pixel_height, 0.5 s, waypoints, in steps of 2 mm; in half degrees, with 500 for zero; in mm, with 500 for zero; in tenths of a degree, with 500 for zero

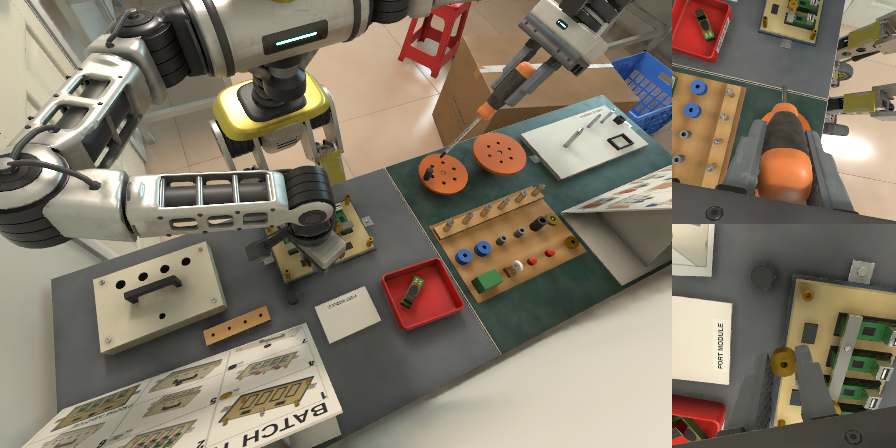R -19 558 229, 0 100 0, -70 0 71, 20. L 302 365 456, -45 87 -20, -40 0 91, 29. Base. Camera 1451, 4 88 48, 100 -5 0

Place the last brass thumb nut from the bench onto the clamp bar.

R306241446500374500481 L506090543500500500473 B500500500
